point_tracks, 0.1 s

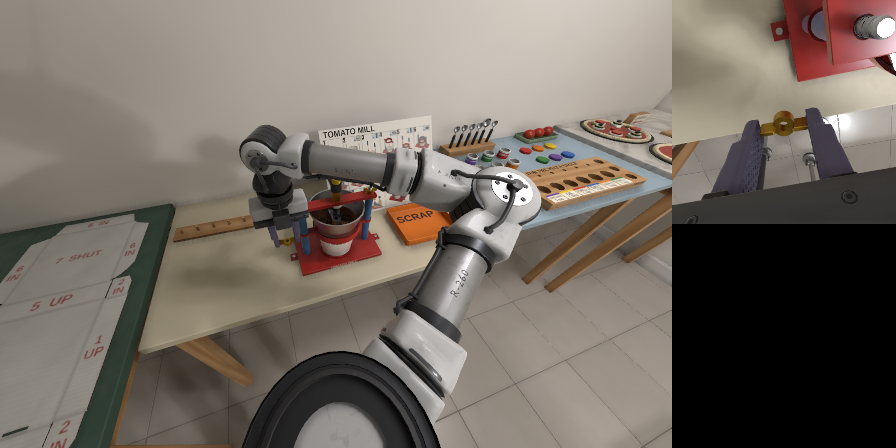R -117 35 531, 0 70 71, 95 -23 23, 37. Camera 567, 0 -70 -71
0: (276.3, 198.3, 0.446)
1: (273.7, 240.8, 0.524)
2: (297.6, 235.0, 0.537)

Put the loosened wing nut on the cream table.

0: (272.7, 222.0, 0.468)
1: (277.6, 257.5, 0.551)
2: (286.2, 255.2, 0.556)
